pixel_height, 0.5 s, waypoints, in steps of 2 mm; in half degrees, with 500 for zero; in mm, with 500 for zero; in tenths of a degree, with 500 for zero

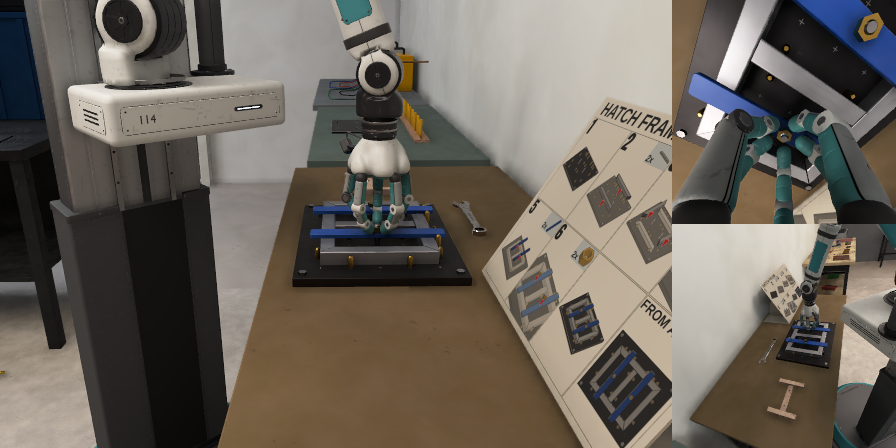R 69 330 912, 0 100 0, 93 0 -37, 29, tips 0 -22 146, 21 -7 146, 13 18 146, -13 18 147, -21 -7 147. Base. Camera 1255, 0 34 94, 100 1 0

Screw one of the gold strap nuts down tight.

R376221462500382500499t500500500i500499500m500499500r500500500l499500500
